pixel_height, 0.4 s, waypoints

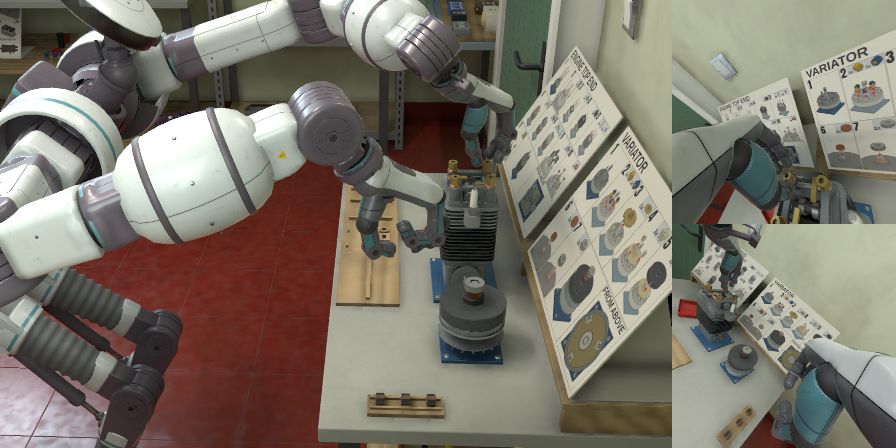R 85 610 984, 0 100 0, 96 0 29, 9, tips 24 37 133, 26 79 135, 9 54 93. L 266 643 1385, 4 100 3, -85 5 -53, 18, tips 21 -39 153, 33 -77 154, 9 -78 154. Base. Camera 896, -1 49 87, 100 1 0

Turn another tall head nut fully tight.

R403254287500500500501t500500500i500500500m500500500 L485158242500500500501t500500500i500500500m500500500
